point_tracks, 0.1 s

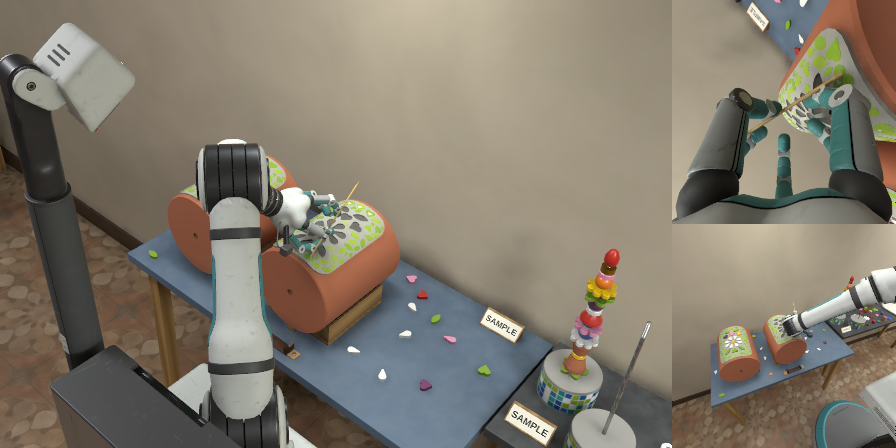R -21 8 1651, 71 33 62, -45 -47 76, 49, tips 0 -17 142, 38 -1 145, 23 33 146, -23 33 146, -38 1 144. Base. Camera 1298, 4 -79 -61
0: (284.0, 207.9, 1.577)
1: (332.5, 234.3, 1.625)
2: (318.7, 219.3, 1.677)
3: (0.000, -0.017, 0.142)
4: (0.038, -0.001, 0.145)
5: (0.023, 0.033, 0.146)
6: (-0.023, 0.033, 0.146)
7: (-0.038, 0.001, 0.144)
base: (0.000, 0.000, 0.000)

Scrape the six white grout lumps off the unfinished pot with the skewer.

0: (281.7, 204.9, 1.582)
1: (328.7, 229.4, 1.636)
2: (317.9, 217.7, 1.677)
3: (0.000, 0.009, 0.118)
4: (0.038, -0.012, 0.146)
7: (-0.038, -0.012, 0.146)
